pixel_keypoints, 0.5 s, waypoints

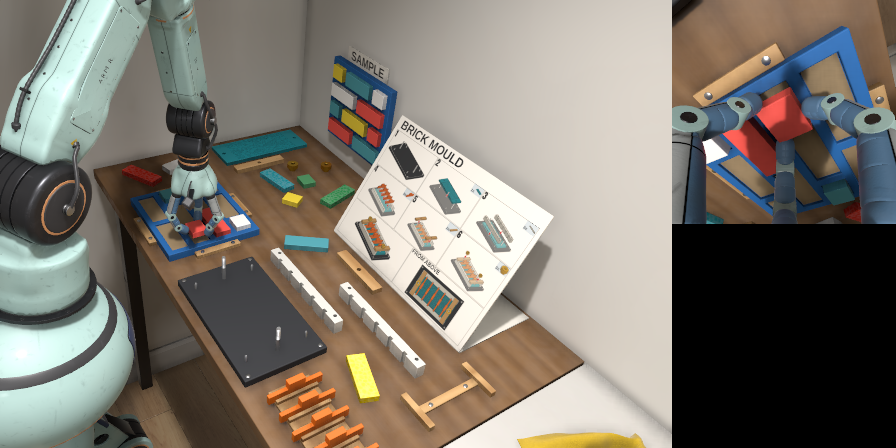R -295 2 1316, -9 81 58, -89 -33 31, 40, tips 0 -29 147, 21 13 145, -26 16 147. Base. Camera 844, 9 -81 -58

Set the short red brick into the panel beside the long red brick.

R360433506371510507354499504t500505498i499499500m506492498 B500500500
